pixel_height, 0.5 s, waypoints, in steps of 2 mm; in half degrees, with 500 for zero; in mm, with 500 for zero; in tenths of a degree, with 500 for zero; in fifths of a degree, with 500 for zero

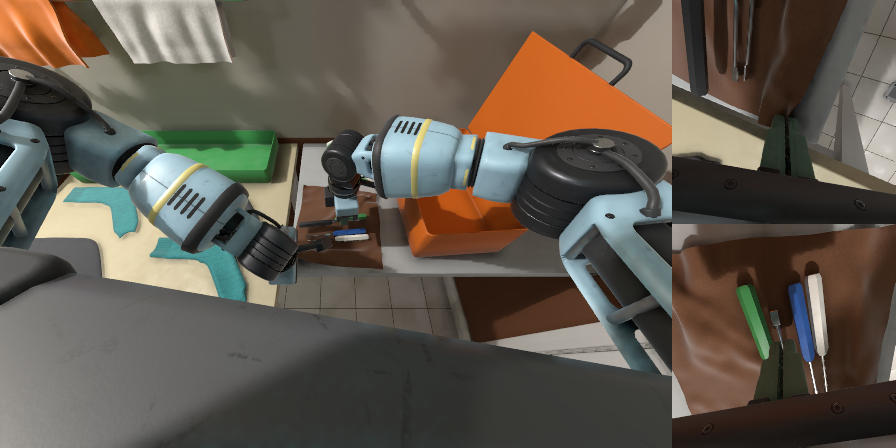R 20 487 328, 1 100 0, 10 -1 -99, 2. L -106 509 227, -1 93 36, 2 36 -93, 2. Base. Head 9 57. Camera 1307, 0 84 54, 100 0 0

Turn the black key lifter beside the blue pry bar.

R343221405500500500498 L292257399500500500498 B500500500 E500500
